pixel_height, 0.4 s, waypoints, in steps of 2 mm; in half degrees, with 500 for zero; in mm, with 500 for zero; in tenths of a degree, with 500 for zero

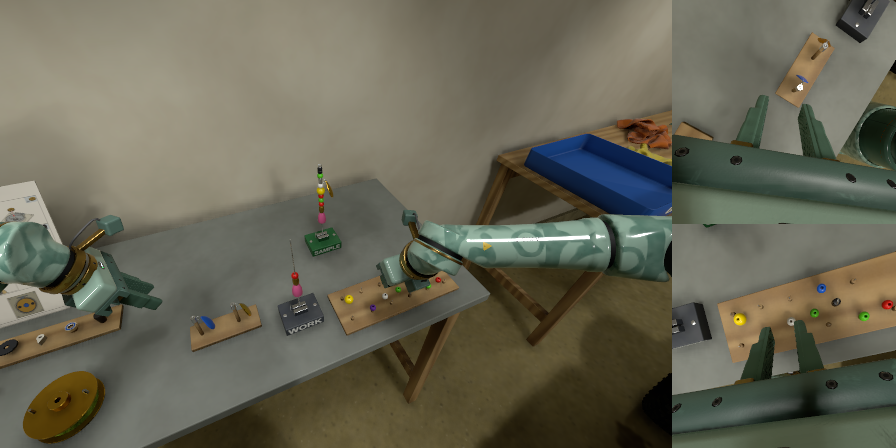R 122 509 404, -18 89 43, 93 1 36, 24. L -345 457 321, 34 89 31, 68 0 -73, 35. Base. Camera 1463, 0 66 75, 100 0 0

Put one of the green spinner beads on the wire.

R432272457499515500500 L148294503 B500500500
